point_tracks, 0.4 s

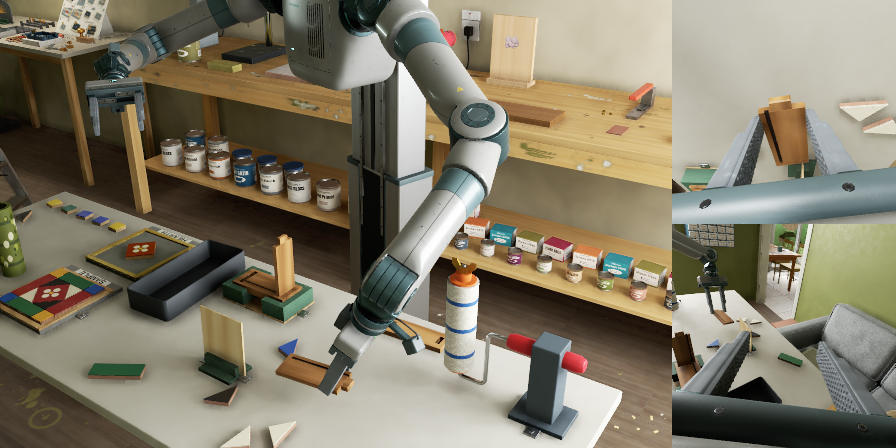R -480 -216 1629, 27 65 -71, -96 14 -23, 83. L -1 269 1305, -32 68 66, -49 48 -73, 52. Base. Camera 880, -3 -90 -44
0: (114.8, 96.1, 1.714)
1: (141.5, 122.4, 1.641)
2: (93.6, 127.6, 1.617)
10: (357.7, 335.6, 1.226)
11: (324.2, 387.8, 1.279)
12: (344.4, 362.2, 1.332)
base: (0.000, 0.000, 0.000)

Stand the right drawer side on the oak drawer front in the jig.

0: (114.8, 96.1, 1.714)
1: (141.5, 122.4, 1.641)
2: (93.6, 127.5, 1.617)
10: (355.6, 312.5, 1.200)
11: (327.7, 364.5, 1.263)
12: (339.9, 337.8, 1.307)
